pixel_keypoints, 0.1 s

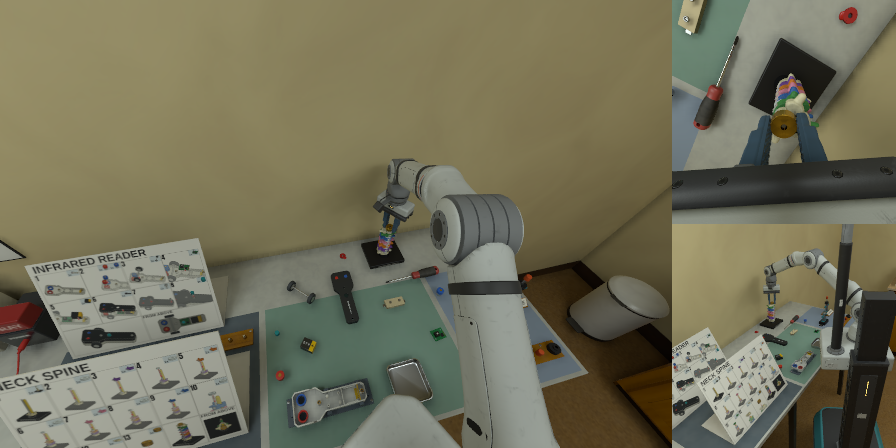R 187 8 852, 1 69 72, -74 -48 47, 25. Base. Head 50 46. Camera 796, 0 -69 -72

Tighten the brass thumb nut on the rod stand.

R559462500559508497546496504 B500500500
